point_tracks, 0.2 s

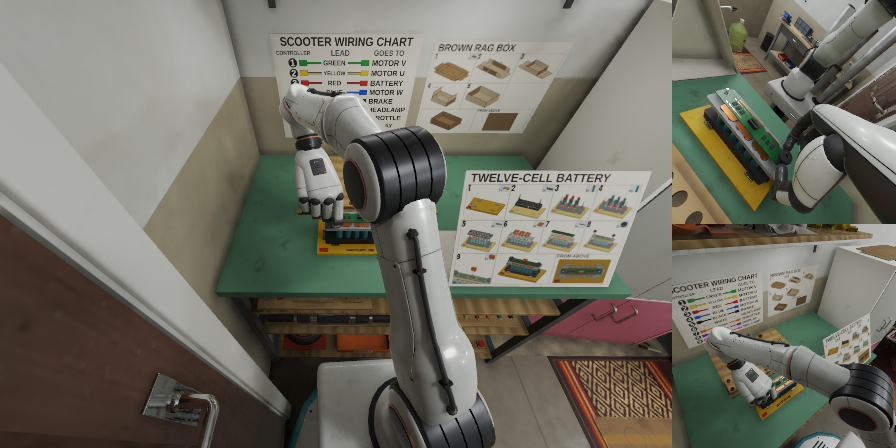R -20 -17 740, 0 68 73, 32 69 -65, 15, tips 25 41 154, 25 92 157, 9 64 89, -15 61 79, -31 59 72. Base. Camera 635, 0 -66 -75
0: (326.6, 182.8, 0.652)
1: (326.0, 212.6, 0.751)
2: (329.7, 221.2, 0.728)
3: (0.025, 0.041, 0.154)
4: (0.025, 0.092, 0.157)
5: (0.009, 0.064, 0.089)
6: (-0.015, 0.061, 0.079)
7: (-0.031, 0.059, 0.072)
base: (0.000, 0.000, 0.000)

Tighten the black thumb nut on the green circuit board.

0: (326.6, 182.7, 0.651)
1: (325.9, 212.6, 0.750)
2: (329.9, 221.0, 0.728)
4: (0.025, 0.091, 0.157)
5: (0.009, 0.062, 0.098)
6: (-0.014, 0.059, 0.084)
7: (-0.032, 0.058, 0.076)
